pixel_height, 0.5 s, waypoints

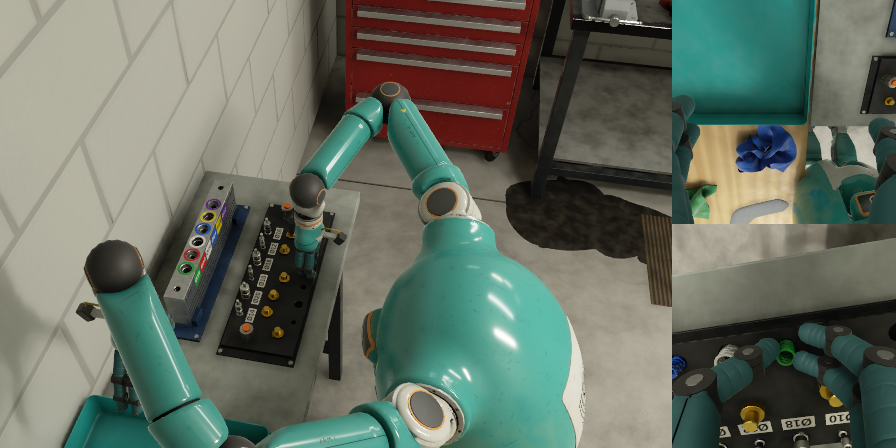R -64 1285 1032, 0 100 -2, -29 -2 -96, 11, tips 0 -12 145, 12 19 146, -12 14 145. L -291 970 589, 0 100 0, 24 0 97, 126, tips 0 75 145, 12 -74 147, -12 -74 147. Base. Camera 1305, 0 74 67, 100 1 0

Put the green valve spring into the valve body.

R281250091500497500489t500504498i500500500m500494497 L149362335 B500500500
